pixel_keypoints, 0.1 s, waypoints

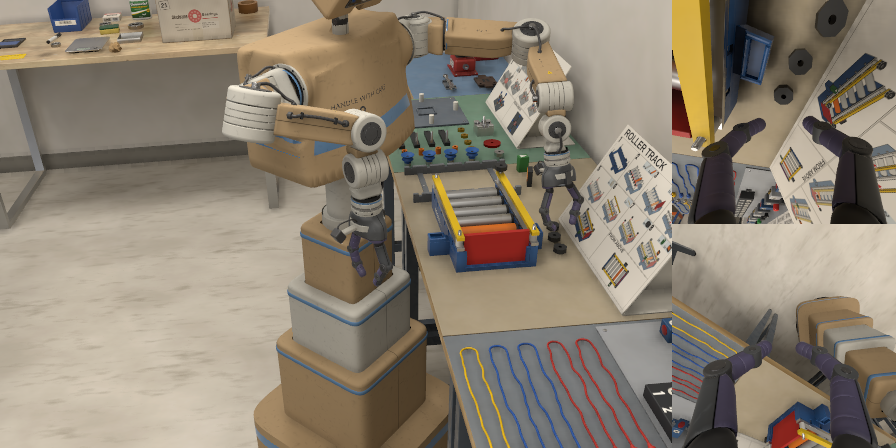R 67 100 1432, 6 86 50, -63 -36 69, 27, tips 0 -22 146, 0 21 147. L 552 -4 1755, 17 95 28, 90 -26 35, 43, tips 0 30 146, 0 -29 146. Base. Camera 995, -5 -86 -50

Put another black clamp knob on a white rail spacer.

R530495501541581499524566502t500500500 L718447512731512511714521512t500500500i500500500 B500500500
